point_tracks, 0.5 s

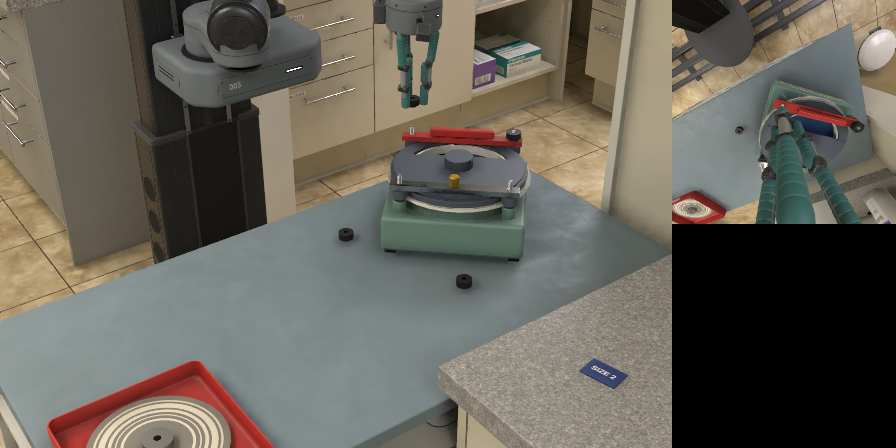R 142 -236 1856, 2 85 52, 65 -41 64, 25. Base. Camera 993, -3 -85 -53
0: (412.7, 34.5, 1.793)
1: (404.1, 100.0, 1.841)
2: (418.9, 91.9, 1.870)
base: (0.000, 0.000, 0.000)

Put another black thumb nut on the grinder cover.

0: (412.1, 55.9, 1.815)
1: (404.4, 119.6, 1.865)
2: (417.6, 112.1, 1.891)
